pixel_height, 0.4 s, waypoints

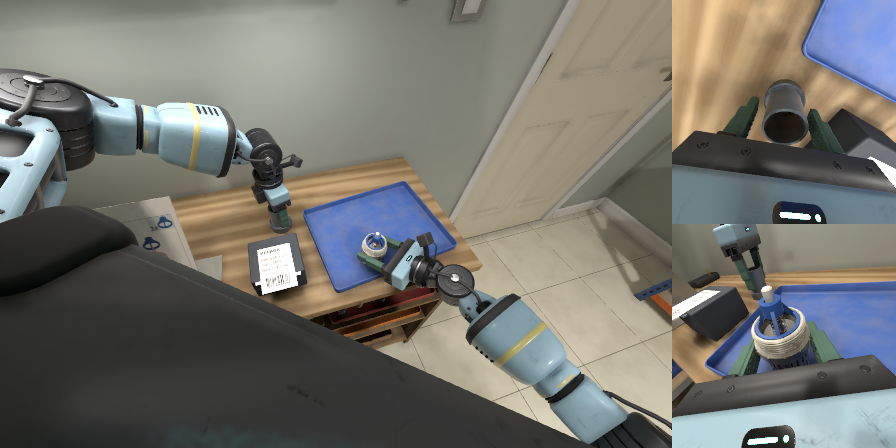R 86 537 350, -75 25 61, 63 0 78, 60. L -159 534 459, -1 100 0, 54 0 -84, 68. Base. Head 23 52. Camera 584, 0 78 62, 100 0 0

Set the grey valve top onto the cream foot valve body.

R369247048500500500489 L278213050500500500470 B500500500 E500500
